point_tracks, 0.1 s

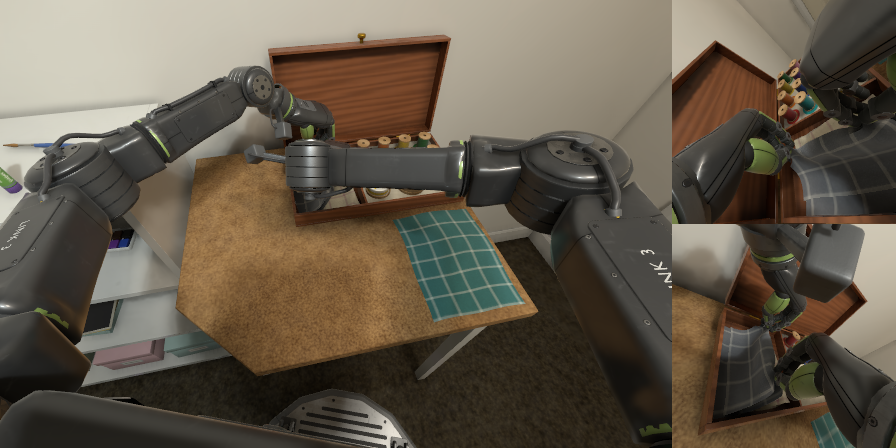R -10 -93 624, 6 42 91, 28 -88 39, 0, tips 18 43 122, 23 54 125, 6 46 125, -13 47 122, -28 49 109. L -37 -183 698, 7 46 89, -91 40 -14, 0, tips 17 -48 120, 24 -56 126, 5 -38 121, -13 -47 122, -27 -49 109. Base. Head 9 52. Camera 514, 0 -62 -79
0: (325.3, 141.8, 0.515)
1: (329.1, 183.3, 0.620)
2: (331.8, 175.6, 0.628)
3: (0.018, 0.043, 0.122)
4: (0.023, 0.054, 0.125)
5: (0.006, 0.046, 0.125)
6: (-0.013, 0.047, 0.122)
7: (-0.028, 0.049, 0.109)
10: (312.9, 105.6, 0.591)
11: (315.9, 148.0, 0.696)
12: (323.5, 145.0, 0.699)
13: (0.017, -0.048, 0.120)
14: (0.024, -0.056, 0.126)
15: (0.005, -0.038, 0.121)
16: (-0.013, -0.047, 0.122)
17: (-0.027, -0.049, 0.109)
base: (0.000, 0.000, 0.000)
head: (0.151, 0.901)

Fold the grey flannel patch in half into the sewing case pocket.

0: (319.3, 136.2, 0.503)
1: (324.3, 179.1, 0.608)
2: (327.1, 171.3, 0.616)
3: (0.019, 0.066, 0.111)
4: (0.020, 0.038, 0.118)
5: (0.005, 0.038, 0.121)
6: (-0.013, 0.048, 0.122)
7: (-0.027, 0.050, 0.109)
10: (307.0, 99.4, 0.578)
11: (310.9, 143.6, 0.683)
12: (318.7, 140.5, 0.686)
13: (0.019, -0.066, 0.110)
14: (0.020, -0.038, 0.118)
15: (0.005, -0.038, 0.120)
